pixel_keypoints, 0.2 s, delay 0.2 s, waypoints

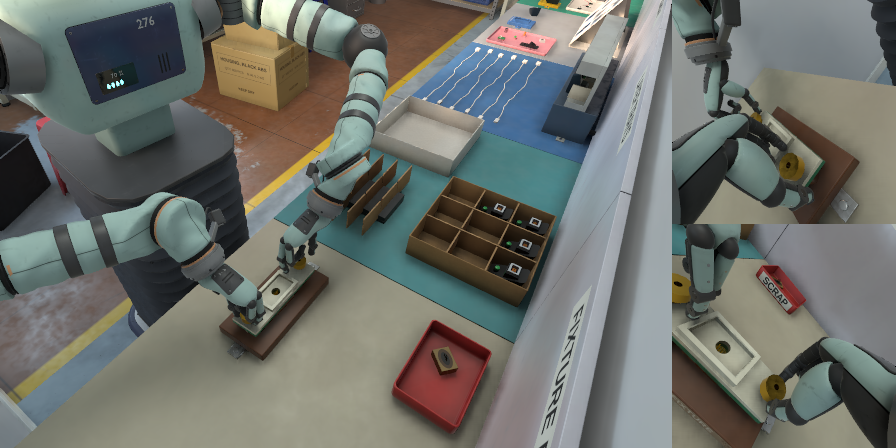R -148 151 676, -3 70 71, 85 39 -35, 12, tips 8 23 104, 12 56 105, 5 38 52. L -70 67 763, -3 70 71, 70 -49 52, 33, tips 13 -8 105, 13 -71 105, 5 -37 62. Base. Camera 657, 3 -70 -71

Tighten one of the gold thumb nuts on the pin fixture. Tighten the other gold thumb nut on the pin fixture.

R399546468401609474419625470t502493500i500506500m500499501 L460463471475523476450549472t500503500i500497500m500500500 B501500500
